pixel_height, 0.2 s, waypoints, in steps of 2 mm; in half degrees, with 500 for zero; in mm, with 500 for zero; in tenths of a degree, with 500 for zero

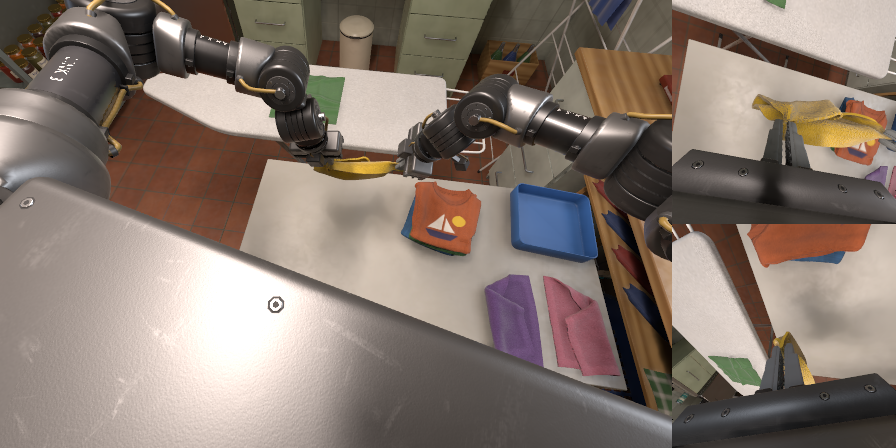R 164 589 455, -21 91 36, -15 34 -93, 4. L -22 590 469, 21 93 31, 97 -17 -16, 6. Base. Camera 1620, 0 90 44, 100 0 0

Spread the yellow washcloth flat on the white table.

R400163515500500500497 L326159515500500500501 B500500500
